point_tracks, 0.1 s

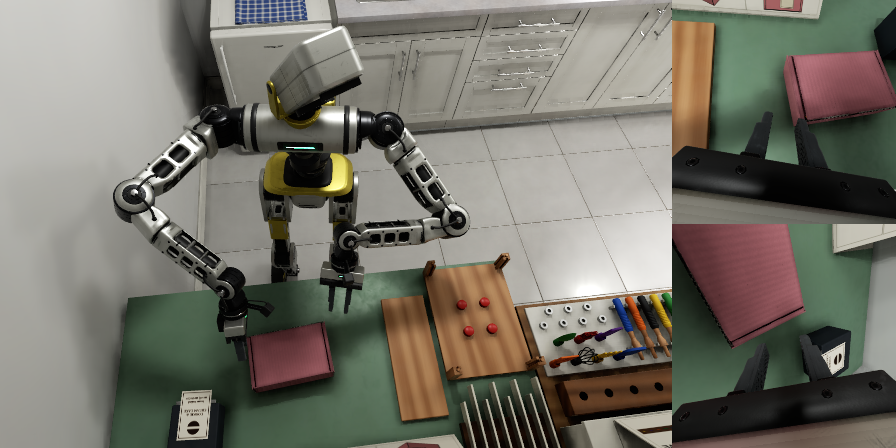R -243 324 1121, 5 88 47, 14 46 -88, 41. L 7 225 1172, -9 93 36, -99 -13 7, 30. Base. Camera 1266, 1 -49 -87
0: (234.0, 311.8, 1.064)
1: (241.8, 339.8, 1.148)
2: (240.6, 356.7, 1.095)
10: (342.2, 266.5, 1.129)
11: (328.6, 304.7, 1.174)
12: (346.9, 307.3, 1.171)
base: (0.000, 0.000, 0.000)

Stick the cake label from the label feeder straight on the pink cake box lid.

0: (225.3, 311.2, 1.076)
1: (232.6, 345.2, 1.144)
2: (230.0, 359.4, 1.086)
10: (344.4, 269.7, 1.120)
11: (328.4, 306.5, 1.169)
12: (346.5, 310.7, 1.163)
